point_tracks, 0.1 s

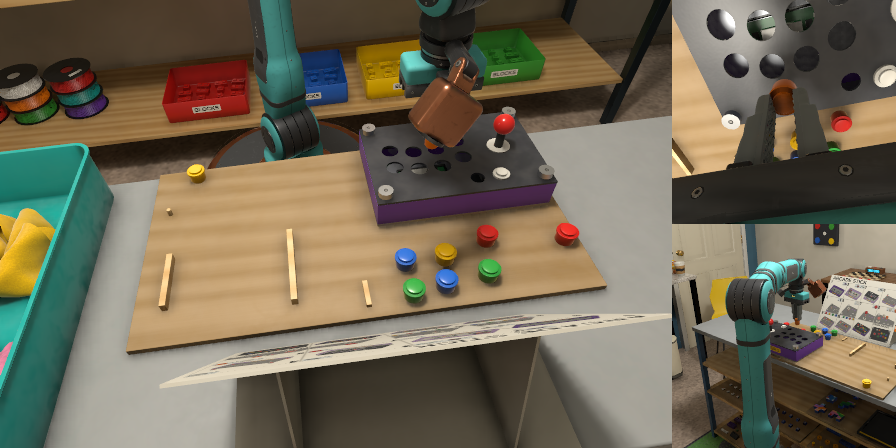R 154 -153 717, 5 66 75, 99 -13 5, 17. Camera 610, -6 -66 -75
0: (442.6, 54.7, 0.626)
1: (421.3, 127.2, 0.716)
2: (444.3, 124.5, 0.718)

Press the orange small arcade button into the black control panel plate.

0: (485.5, 73.6, 0.628)
1: (462.2, 143.2, 0.718)
2: (479.6, 141.0, 0.719)
